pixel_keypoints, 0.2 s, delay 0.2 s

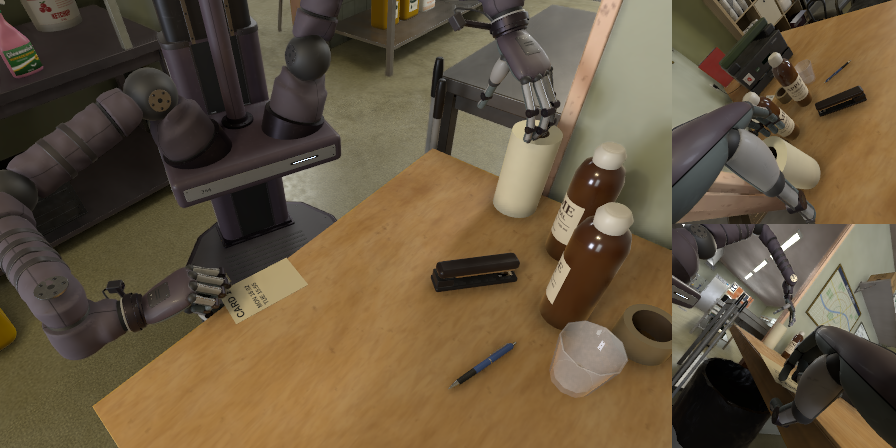R -204 133 814, 72 24 66, 56 -75 -35, 13, tips 9 12 136, 18 46 123, 7 35 79, -9 32 70, -22 32 63. L 322 -202 822, 4 72 69, -43 -61 66, 114, tips 15 24 137, 21 -109 141, 4 -109 141, -13 -110 136, -28 -111 118. Camera 648, -5 -72 -69

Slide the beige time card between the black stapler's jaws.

R331589500389609498395597502t502511501i500499500m500500501r500500500l500500500 L682248500644319500692366500
